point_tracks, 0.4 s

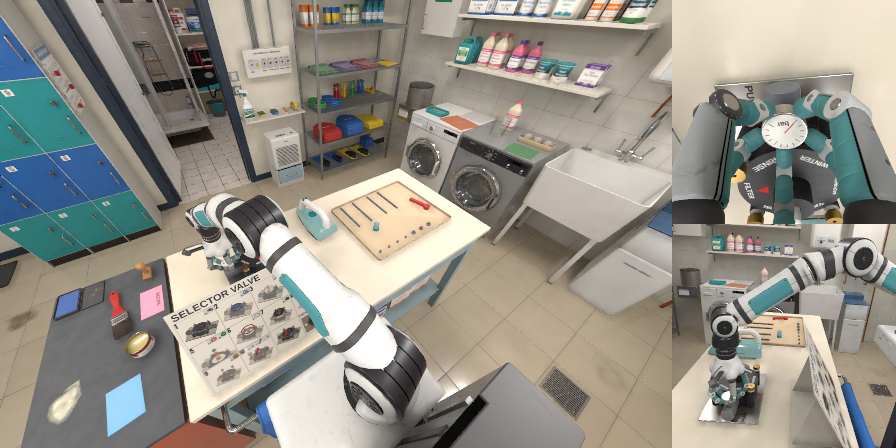R -437 152 928, -1 71 70, 42 -63 65, 41, tips 0 -27 146, 27 -9 146, 17 24 146, -17 23 146, -26 -8 146. Base. Head -33 44. Camera 856, 0 -71 -70
0: (214.8, 241.4, 0.843)
1: (219.7, 266.9, 0.908)
2: (230.8, 255.7, 0.947)
3: (0.000, -0.027, 0.146)
4: (0.027, -0.009, 0.146)
5: (0.017, 0.024, 0.146)
6: (-0.017, 0.023, 0.146)
7: (-0.026, -0.008, 0.146)
base: (0.000, 0.000, 0.000)
head: (-0.584, 0.776)

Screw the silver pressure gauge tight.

0: (214.3, 241.3, 0.843)
1: (219.1, 262.2, 0.923)
2: (231.2, 259.7, 0.932)
3: (0.000, -0.018, 0.142)
4: (0.012, -0.003, 0.139)
5: (0.010, 0.013, 0.141)
6: (-0.008, 0.011, 0.140)
7: (-0.012, -0.004, 0.139)
